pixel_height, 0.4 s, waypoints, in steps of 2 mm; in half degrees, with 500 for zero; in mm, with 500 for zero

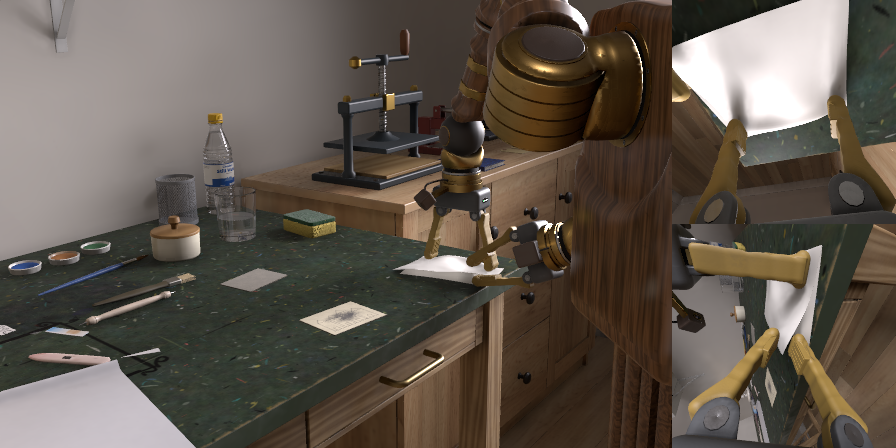R 213 389 1126, -73 43 53, 24 89 -39, 14. L 199 402 1232, 0 100 0, -78 0 63, 100. Camera 1176, -1 26 96, 100 3 0

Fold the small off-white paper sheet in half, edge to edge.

R530266399500500500500 L438253391
